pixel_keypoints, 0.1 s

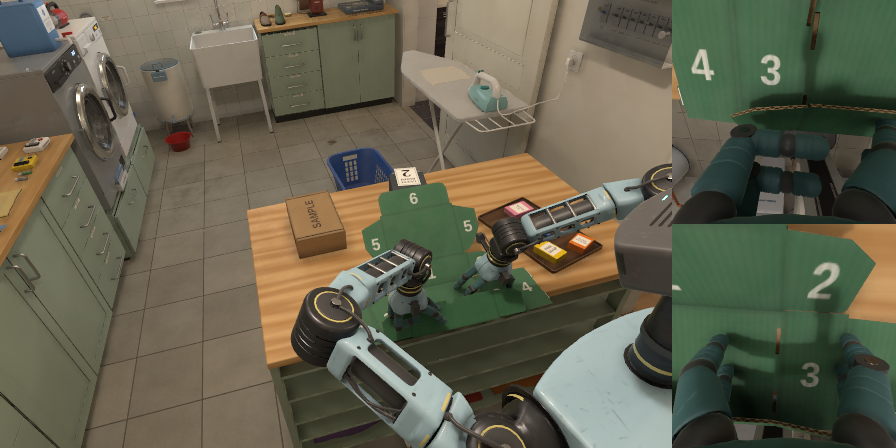R 393 164 1116, 0 62 79, 96 -23 18, 112, tips 19 -66 131, 19 66 131, -19 67 131, -19 -67 131. L 166 247 1011, 4 79 61, 96 -20 19, 55, tips 18 93 114, 19 21 85, -19 21 85, -19 91 116. Base. Camera 1756, -8 -78 -62

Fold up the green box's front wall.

R658558506623604505666585506t499501500i500500500m500474506r500519505 L571599508580645507554655507t498496504i500500500m500500500r500501499 B500500500
